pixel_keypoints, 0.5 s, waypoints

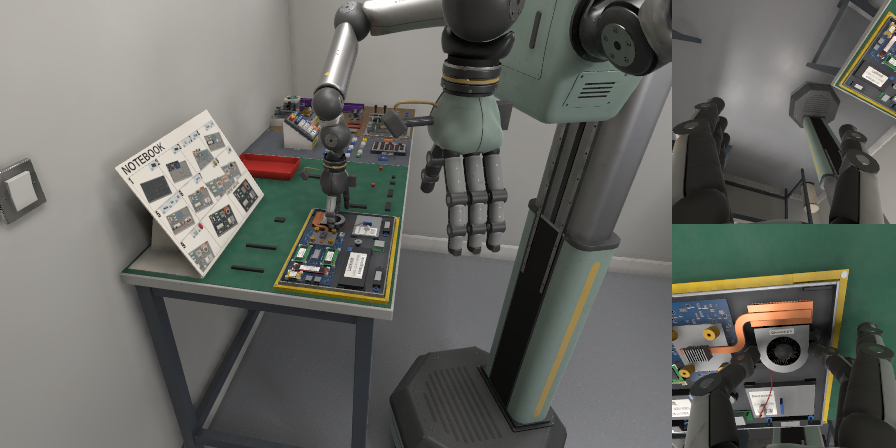R -5 -19 1166, -1 85 53, 19 -52 84, 53, tips 0 -36 145, 23 86 142, 0 34 147, -23 77 145. L 143 -20 535, 0 86 52, -17 -51 84, 126, tips 0 76 145, 23 -74 147, 0 -74 147, -23 -74 147. Base. Camera 620, 0 -85 -52

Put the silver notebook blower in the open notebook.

R498429500495500496500478505t500493500i500502499m500506500r500503499 L626335501591438500637521500 B500500500
